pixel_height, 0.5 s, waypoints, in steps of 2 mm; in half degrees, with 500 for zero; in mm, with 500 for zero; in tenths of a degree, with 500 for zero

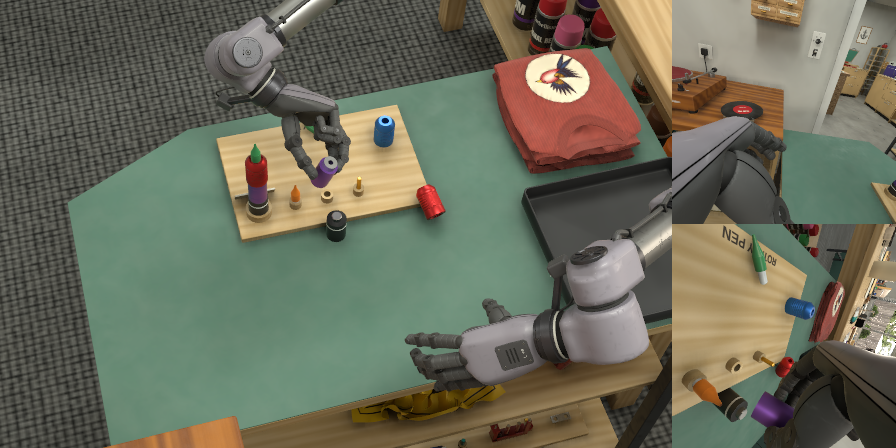R 17 1411 1035, 33 47 -82, 81 31 51, 26, tips 15 24 124, 22 65 126, 5 64 126, -12 43 56, -28 40 51. L 184 1278 686, -38 71 60, 84 0 54, 96, tips 15 12 123, 26 -105 124, 5 -106 125, -16 -106 122, -40 -102 103. Base. Camera 2321, 2 83 55, 100 -3 0

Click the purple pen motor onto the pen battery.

R337192451487526467485t501508499i500495499m500495498r500499501l500500500 L452325521t500500500 B500500500
